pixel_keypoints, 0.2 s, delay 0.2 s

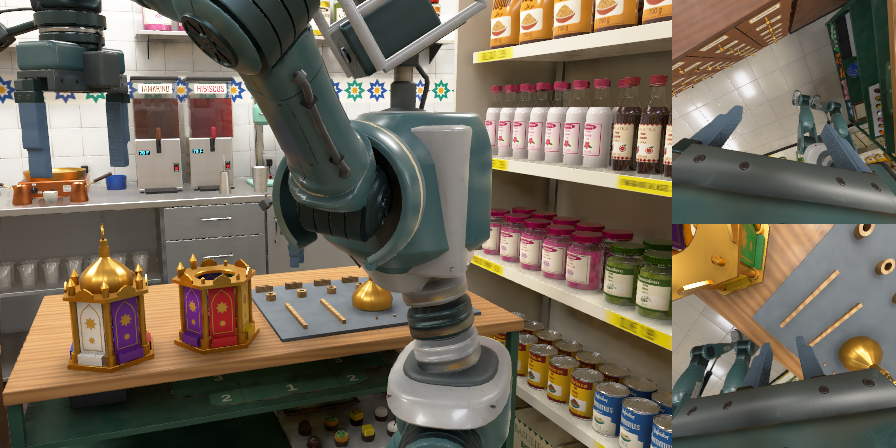R -94 87 1455, 1 98 19, 22 -19 96, 34. L -275 -69 657, 1 98 19, 31 -18 93, 110. Base. Camera 538, -1 -98 -19

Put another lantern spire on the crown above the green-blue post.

R497494522498569521498561521 L238234500 B500500500
